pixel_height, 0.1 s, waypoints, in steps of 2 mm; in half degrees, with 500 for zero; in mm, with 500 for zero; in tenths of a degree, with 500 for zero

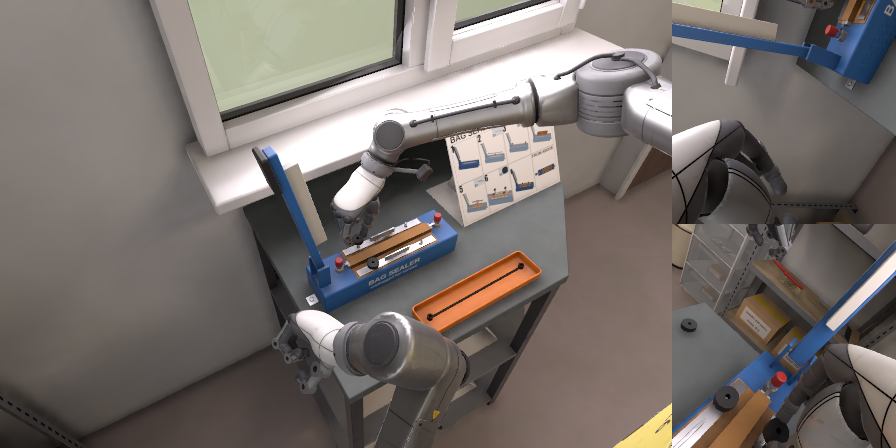R 9 686 597, -1 100 0, -79 0 -62, 8, tips 16 34 134, 18 68 135, 7 48 68, -11 46 60. L -97 634 290, -54 82 -21, 45 7 -89, 9, tips 17 -33 122, 19 -69 123, 6 -47 80, -11 -44 71. Base. Camera 1506, -4 73 68, 100 5 0

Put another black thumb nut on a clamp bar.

R357235410500501500492t501513496i501488496m500500500r500500500 L293367436500501499501t500500500i500501500m500500500r500500499 B500500500
